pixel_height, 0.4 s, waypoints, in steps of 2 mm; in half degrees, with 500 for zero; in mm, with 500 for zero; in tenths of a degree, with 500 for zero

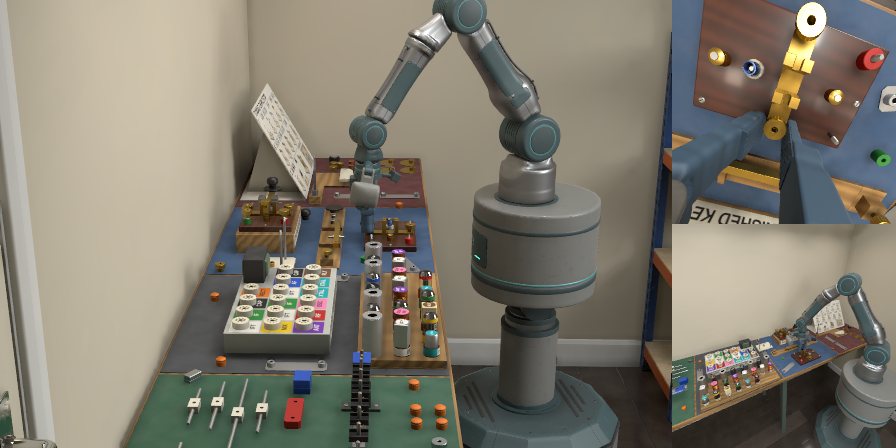R 73 827 2425, 0 100 0, -2 0 -100, 24. Base. Camera 1626, 0 32 95, 100 1 0

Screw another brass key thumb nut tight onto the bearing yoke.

R364226399499545501477 B500500500
